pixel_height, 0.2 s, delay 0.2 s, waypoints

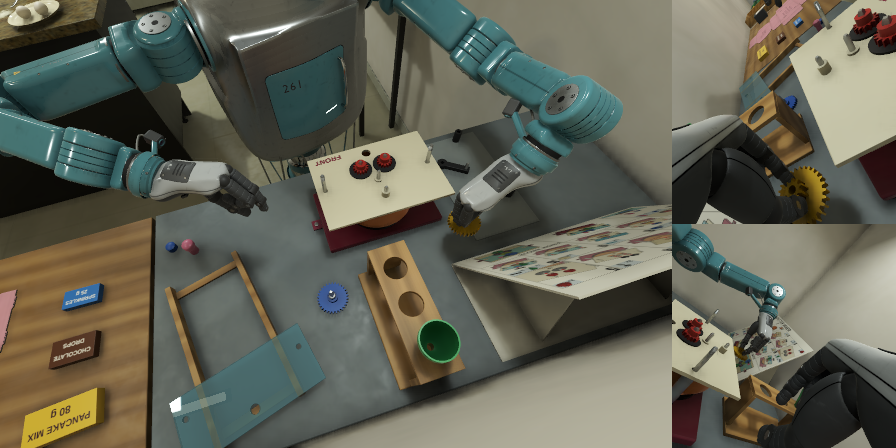R -170 402 267, 49 87 -8, 86 -50 -14, 15, tips 15 26 124, 15 68 125, 7 44 74. L 200 490 282, 1 100 0, 85 0 52, 5, tips 15 -31 124, 16 -59 125, 6 -44 66. Base. Camera 603, -7 87 49, 100 8 0

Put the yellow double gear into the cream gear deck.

R251207202500500500499t500500500i500500500m500500500 L452209148500500501495t501488497i502510496m500500498 B499500500
